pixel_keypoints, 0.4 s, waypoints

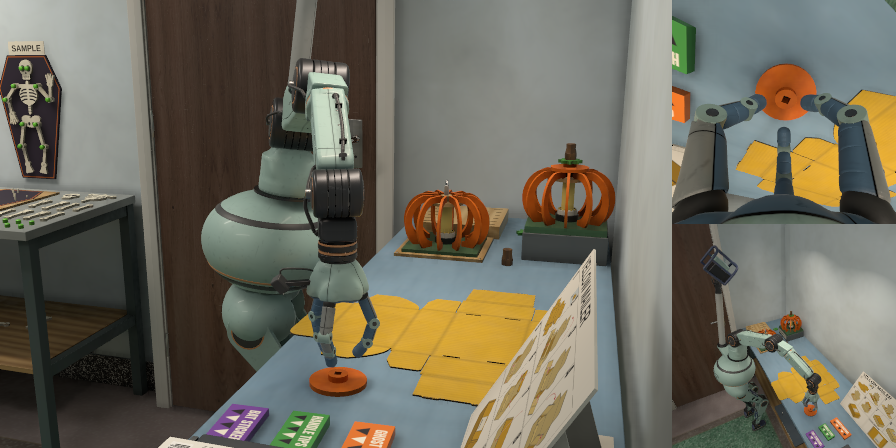R 4 198 1170, 1 97 23, 34 -22 92, 45, tips 0 -31 147, 26 15 147, -26 15 147. Base. Camera 1307, -1 -97 -24

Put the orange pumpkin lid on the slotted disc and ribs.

R501610508494731506508704509t500499500i501500500m499500500 B500500500
